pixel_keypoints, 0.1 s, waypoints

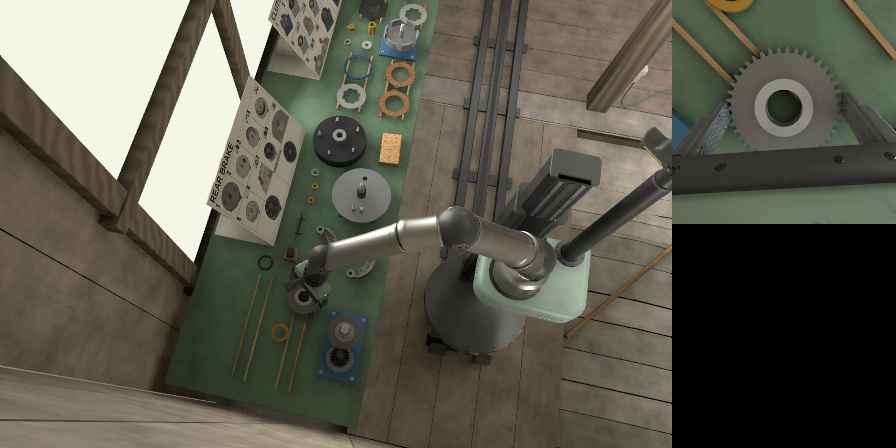R -92 212 1549, -26 53 81, -62 -73 29, 109. Base. Camera 2363, -2 -36 -93

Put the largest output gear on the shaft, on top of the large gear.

R477576490480627492456581490 B500500500
